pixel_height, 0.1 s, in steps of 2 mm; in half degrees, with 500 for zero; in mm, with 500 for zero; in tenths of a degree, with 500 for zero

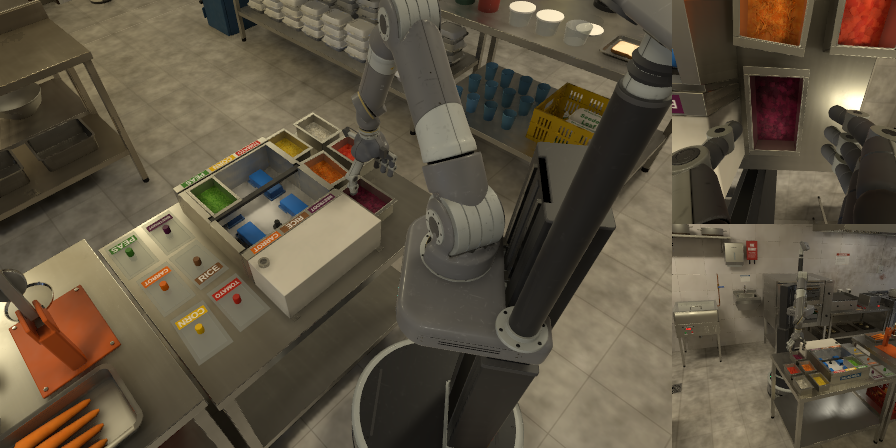R 54 1002 1071, 0 100 1, 73 -1 69, 112, tips 0 -69 176, 30 67 178, 0 67 178, -30 67 178. Base. Camera 1929, -4 75 66, 100 5 0

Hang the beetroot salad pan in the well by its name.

R368181456500500499499t500500500i500500500m500500500r500500500 B500500500
